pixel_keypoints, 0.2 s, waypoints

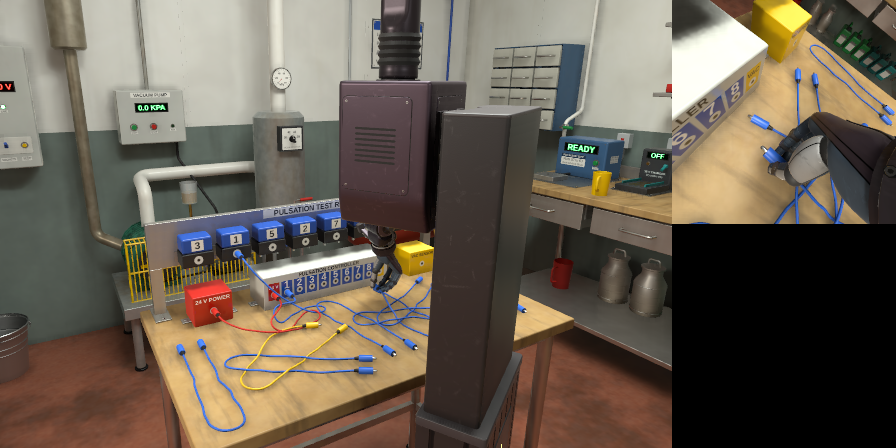R 116 170 1345, -40 89 21, 80 23 55, 8, tips 14 27 105, 17 48 106, 4 47 105, -10 41 102, -23 42 92. Base. Camera 1414, 0 -96 -28

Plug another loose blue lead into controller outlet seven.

R558532503537589505542590501t500519493i500489496m500494497r500498499l500500500 B500500500
